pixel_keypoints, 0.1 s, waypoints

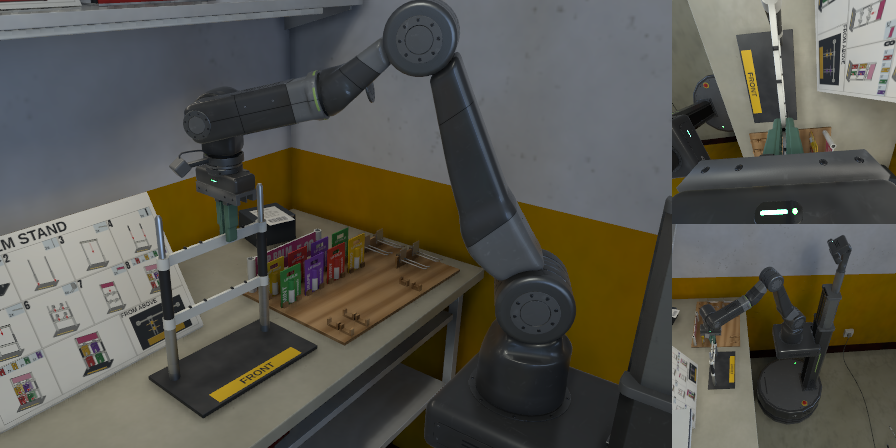R -195 17 1149, -1 92 39, -75 -26 61, 5. Base. Camera 708, 1 -92 -38

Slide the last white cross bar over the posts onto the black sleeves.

R388419500400517495384508505 B500500500
